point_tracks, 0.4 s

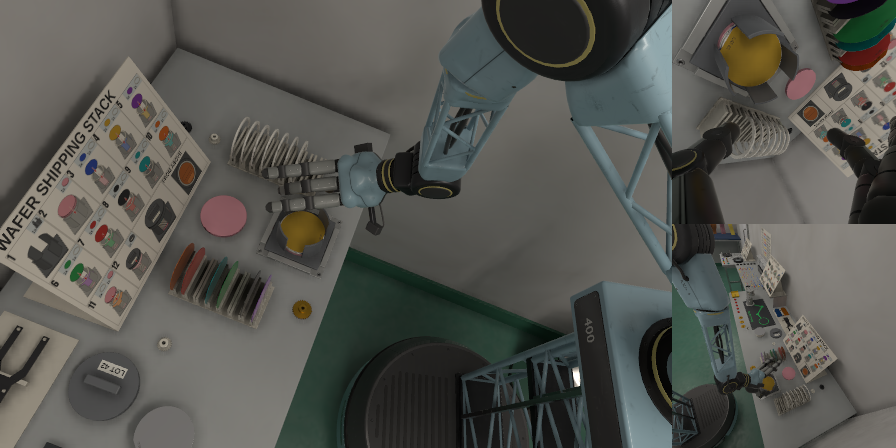R -49 -72 987, -78 7 62, -62 10 -78, 111, tips 0 -68 176, 30 124 157, 0 66 178, -30 124 158. Camera 1008, 19 -43 -88
0: (358.9, 179.7, 0.913)
1: (330.8, 185.7, 1.039)
2: (287.4, 188.5, 0.936)
3: (0.000, -0.068, 0.176)
4: (0.030, 0.124, 0.157)
5: (0.000, 0.066, 0.178)
6: (-0.030, 0.124, 0.158)

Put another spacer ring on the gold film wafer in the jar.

0: (356.2, 155.8, 0.933)
1: (325.1, 187.0, 1.045)
2: (290.8, 139.8, 0.971)
3: (0.000, -0.069, 0.176)
6: (-0.030, 0.125, 0.157)
